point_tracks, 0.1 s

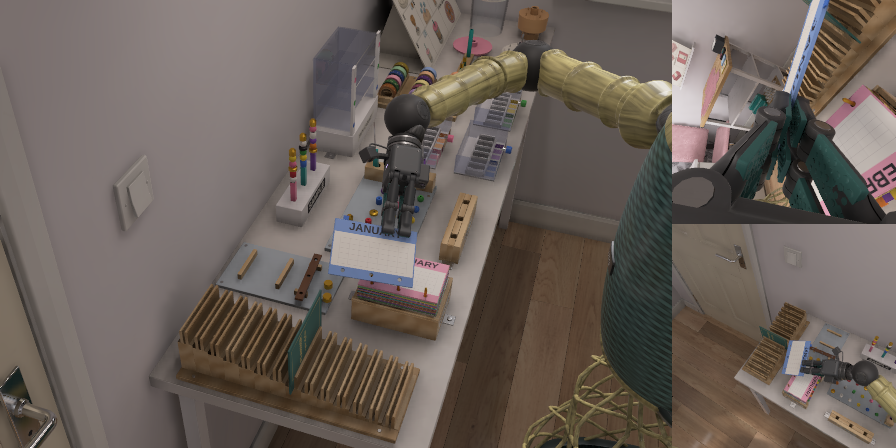R 106 7 1405, -12 90 -41, -16 39 91, 2. Base. Camera 1091, 1 -77 -64
0: (401.0, 167.4, 1.455)
1: (396.3, 224.3, 1.395)
2: (393.5, 229.1, 1.415)
base: (0.000, 0.000, 0.000)

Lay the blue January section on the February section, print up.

0: (419.4, 176.4, 1.486)
1: (410.1, 228.5, 1.419)
2: (408.6, 233.9, 1.437)
